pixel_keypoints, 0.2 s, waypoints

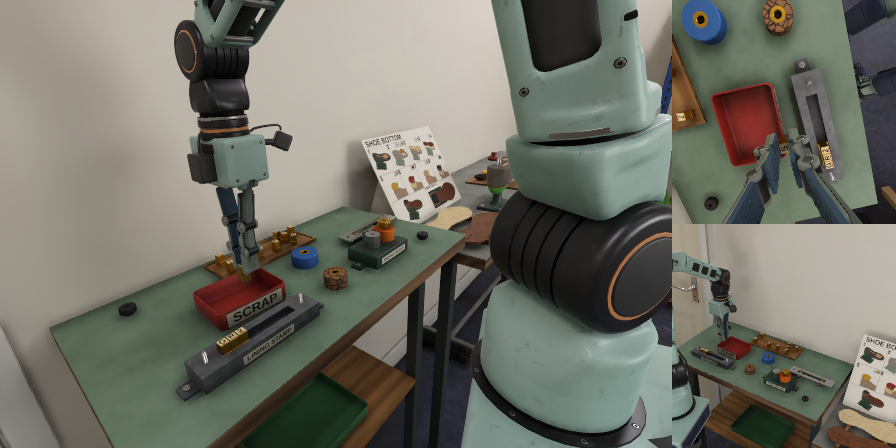R -139 51 519, 4 93 37, 74 22 -63, 12. Base. Camera 343, -5 -93 -36

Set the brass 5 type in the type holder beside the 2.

R398459419407577419415583432 B500500500
